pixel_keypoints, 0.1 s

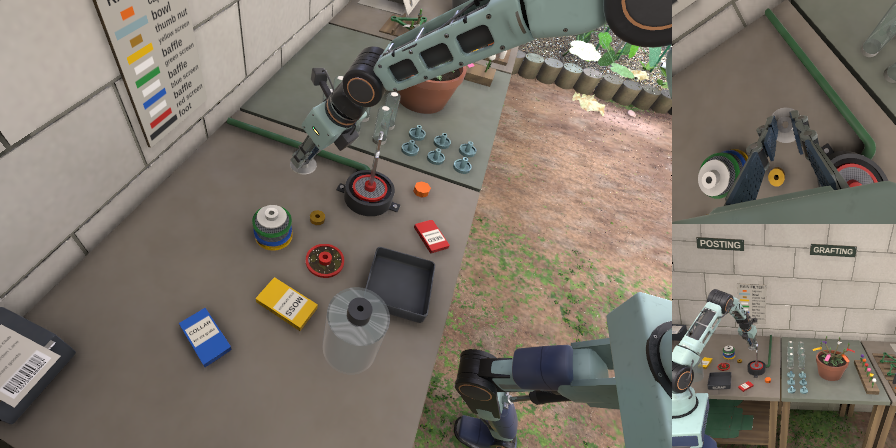R -67 -146 840, -42 28 86, 67 -54 50, 23. Base. Camera 666, 8 -62 -78

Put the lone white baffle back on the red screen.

R492326452463378461474367456 B500500500
